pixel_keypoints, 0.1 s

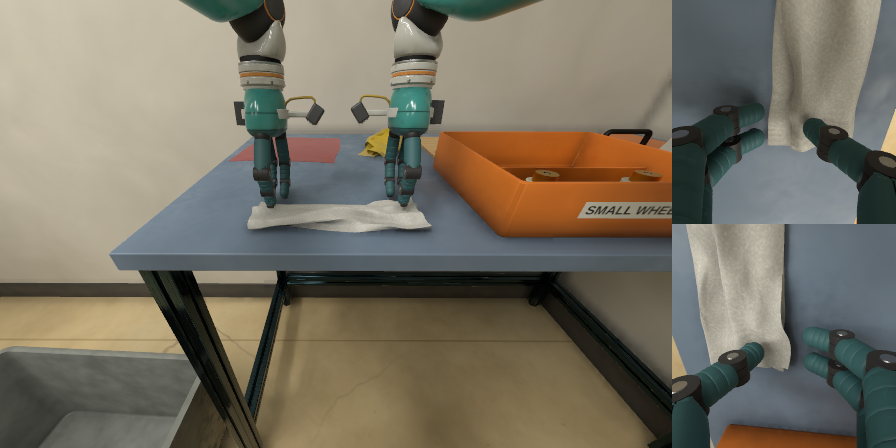R 104 -53 402, 0 92 40, 1 -40 92, 30, tips 0 -24 145, 12 23 146, -12 23 146. L -100 -50 402, 0 92 40, 0 40 -92, 30, tips 0 24 146, 12 -23 147, -12 -23 147. Base. Head 0 32. Camera 199, 0 -85 -53

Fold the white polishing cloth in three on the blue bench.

R572327496566455515560441501t500500500i500500500m500500500 L429329498434458506442442514t500500500i500500500m500499500 B500500500 E501500
